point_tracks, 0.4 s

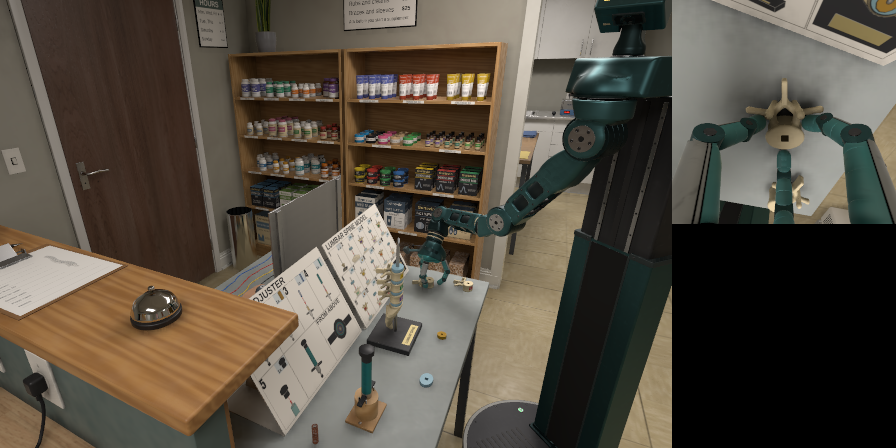R 349 209 1482, 3 93 37, 65 -30 70, 49, tips 0 -33 152, 28 16 152, -29 17 152. Base. Camera 780, -3 -93 -37
0: (431.1, 250.3, 1.437)
1: (424.5, 283.3, 1.458)
2: (433.5, 275.9, 1.506)
3: (0.000, -0.033, 0.152)
4: (0.028, 0.016, 0.152)
5: (-0.029, 0.017, 0.152)
base: (0.000, 0.000, 0.000)

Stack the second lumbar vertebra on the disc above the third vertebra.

0: (431.0, 251.2, 1.439)
1: (424.7, 283.9, 1.462)
2: (433.0, 276.9, 1.507)
3: (0.000, -0.029, 0.152)
4: (0.025, 0.014, 0.152)
5: (-0.026, 0.015, 0.152)
